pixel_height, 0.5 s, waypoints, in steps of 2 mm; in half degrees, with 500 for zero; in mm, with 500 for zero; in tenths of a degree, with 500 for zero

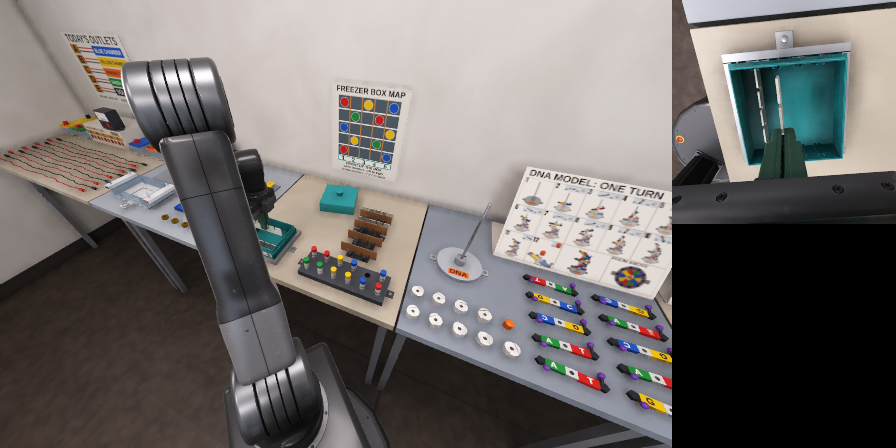R -237 550 609, 1 100 0, 41 0 91, 1. Base. Camera 1443, 0 67 74, 100 0 0

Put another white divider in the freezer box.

R262227441500500501499 B500500500
